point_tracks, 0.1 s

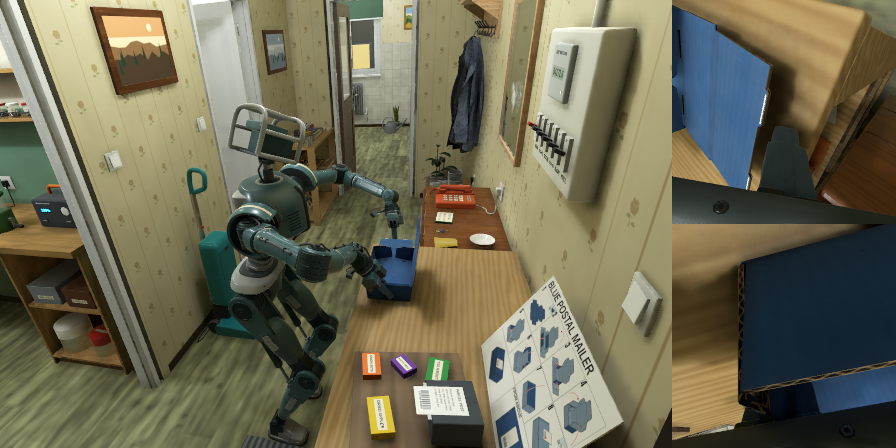R 190 244 1348, 65 70 29, 21 -53 82, 8. L 261 79 1687, 7 98 -18, 20 17 97, 0. Base. Camera 856, -7 -89 -44
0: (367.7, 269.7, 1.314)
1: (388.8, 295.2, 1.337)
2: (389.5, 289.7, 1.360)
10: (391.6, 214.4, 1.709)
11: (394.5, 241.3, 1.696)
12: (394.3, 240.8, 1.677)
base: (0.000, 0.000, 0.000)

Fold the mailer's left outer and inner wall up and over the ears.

0: (368.1, 269.4, 1.322)
1: (388.8, 295.1, 1.343)
2: (389.3, 291.5, 1.360)
10: (391.7, 212.4, 1.678)
11: (394.6, 239.9, 1.666)
12: (394.3, 239.3, 1.647)
